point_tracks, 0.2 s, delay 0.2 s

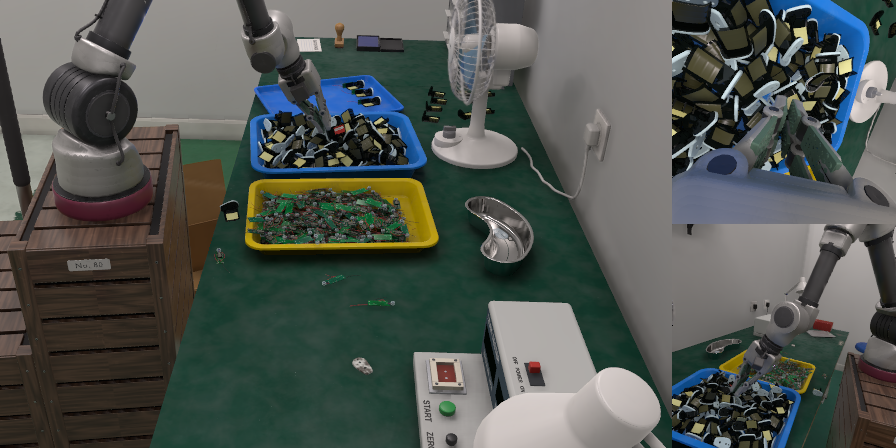R -31 -242 1790, 43 66 61, 90 -31 -29, 5. Camera 1587, 2 -85 -52
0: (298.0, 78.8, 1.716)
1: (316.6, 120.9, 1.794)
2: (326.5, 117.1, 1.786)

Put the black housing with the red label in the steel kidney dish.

0: (298.3, 54.3, 1.688)
1: (318.2, 97.8, 1.765)
2: (326.3, 94.5, 1.759)
